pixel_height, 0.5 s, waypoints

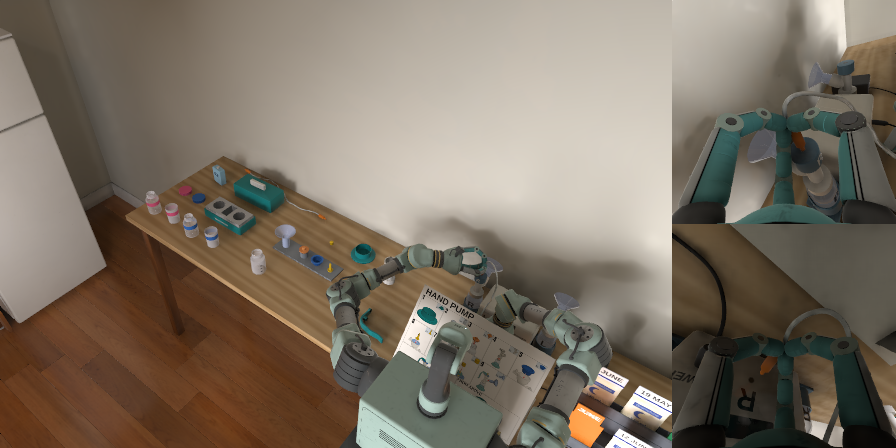R 525 1426 1005, -2 99 10, -84 -7 53, 1, tips 0 -9 133, 8 5 132, -6 5 131. L 515 1237 1194, 100 8 -5, -4 -14 -99, 0, tips 0 12 131, 6 -2 134, -4 -3 134. Base. Camera 1468, 1 67 75, 100 -1 0

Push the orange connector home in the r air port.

R489344043500500500499t500513490i484491486m512491488 L482266216501500501531t500477480i468517458m531518457 B500499500
